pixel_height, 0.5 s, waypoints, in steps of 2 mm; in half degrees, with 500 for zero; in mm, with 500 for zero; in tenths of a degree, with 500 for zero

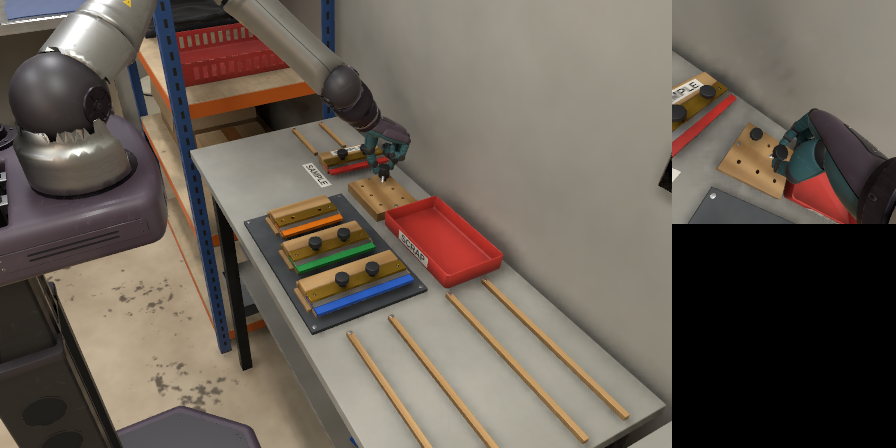R 103 613 999, 1 100 0, 89 -1 45, 11, tips 15 28 124, 15 63 126, 7 44 66, -10 40 58, -21 40 53. Base. Camera 1552, 0 61 79, 100 0 0

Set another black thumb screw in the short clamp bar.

R331180471500500500489t501512497i503488496m500501497r500501499l500501498 B500500500
